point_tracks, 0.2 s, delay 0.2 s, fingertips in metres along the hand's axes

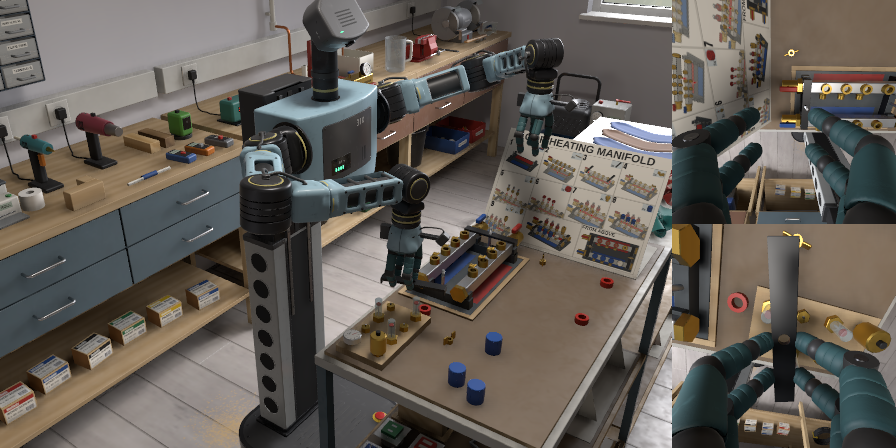R 144 118 1414, 1 90 45, -37 42 -83, 13, tips 19 -14 130, 19 15 130, -19 15 130, -19 -14 130. L 476 -190 1608, 2 89 46, -60 38 -71, 41, tips 19 28 131, 19 -28 131, -19 -28 131, -19 28 131. Base. Camera 889, -2 -89 -46
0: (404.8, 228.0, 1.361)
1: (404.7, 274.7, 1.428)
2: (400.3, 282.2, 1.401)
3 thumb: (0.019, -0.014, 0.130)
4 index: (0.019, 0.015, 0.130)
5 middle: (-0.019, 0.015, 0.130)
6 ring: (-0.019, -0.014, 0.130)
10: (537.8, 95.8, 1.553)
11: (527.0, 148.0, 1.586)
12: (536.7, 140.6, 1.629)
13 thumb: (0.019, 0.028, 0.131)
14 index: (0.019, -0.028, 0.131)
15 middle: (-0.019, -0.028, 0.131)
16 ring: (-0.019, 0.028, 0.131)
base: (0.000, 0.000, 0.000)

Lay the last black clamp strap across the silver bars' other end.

0: (433.7, 210.9, 1.457)
1: (432.6, 256.8, 1.518)
2: (428.5, 260.4, 1.503)
3 thumb: (0.019, 0.009, 0.118)
4 index: (0.019, -0.024, 0.103)
5 middle: (-0.019, -0.022, 0.104)
6 ring: (-0.019, 0.022, 0.105)
10: (537.8, 95.7, 1.553)
11: (527.0, 147.9, 1.587)
12: (536.6, 140.5, 1.630)
13 thumb: (0.019, 0.028, 0.132)
base: (0.000, 0.000, -0.001)
